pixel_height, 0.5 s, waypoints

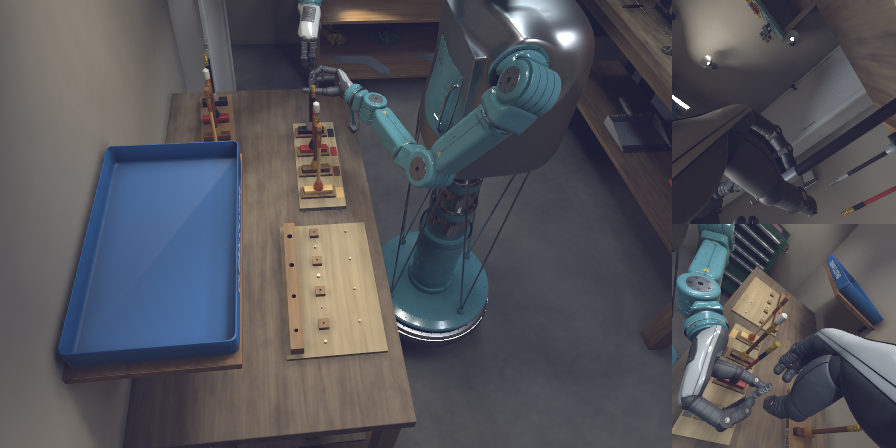R -36 823 1261, 0 100 0, -18 0 -98, 30, tips 15 24 125, 24 69 125, 7 69 125. L -40 901 1279, -99 0 15, -15 11 -98, 27, tips 14 3 125, 20 -38 112, 5 -40 109. Base. Camera 1104, 3 77 63, 100 -4 0

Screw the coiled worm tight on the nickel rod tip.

R310058281500381500499t500500500i500500500m500501500 L309078203500500500499t500500500i501501500m500500500 B500500500
